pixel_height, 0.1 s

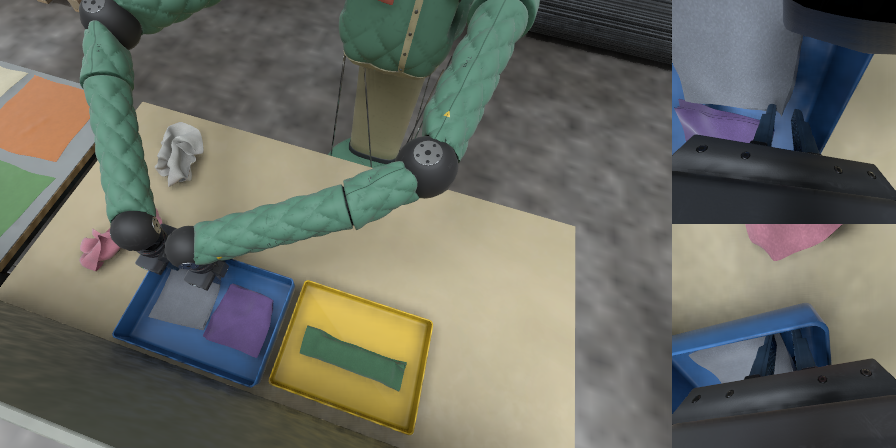R -400 817 235, -1 100 -3, 33 4 94, 23. L -282 815 198, -1 100 -3, 32 3 95, 23. Base. Camera 847, 3 92 40, 100 -4 0

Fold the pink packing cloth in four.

R177259033503500499500 L219272035503500500500 B500500500
